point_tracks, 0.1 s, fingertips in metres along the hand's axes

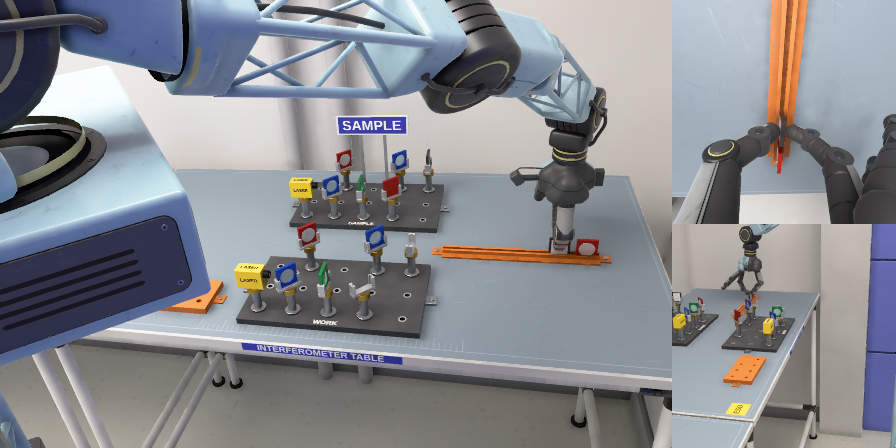R 448 22 1199, 11 81 58, 19 -59 79, 7, tips 0 -17 176, 30 124 157, 0 13 178, -30 125 157. Base. Camera 737, -10 -85 -52
0: (564.5, 183.3, 1.130)
1: (558.7, 238.0, 1.188)
2: (557.4, 230.0, 1.209)
3 thumb: (0.000, -0.017, 0.176)
4 index: (0.030, 0.124, 0.157)
5 middle: (0.000, 0.013, 0.178)
6 ring: (-0.030, 0.125, 0.157)
base: (0.000, 0.000, 0.000)

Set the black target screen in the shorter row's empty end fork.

0: (564.3, 184.3, 1.131)
1: (558.5, 237.8, 1.192)
2: (557.4, 231.8, 1.208)
3 thumb: (0.000, -0.013, 0.176)
5 middle: (0.000, 0.008, 0.178)
6 ring: (-0.030, 0.124, 0.157)
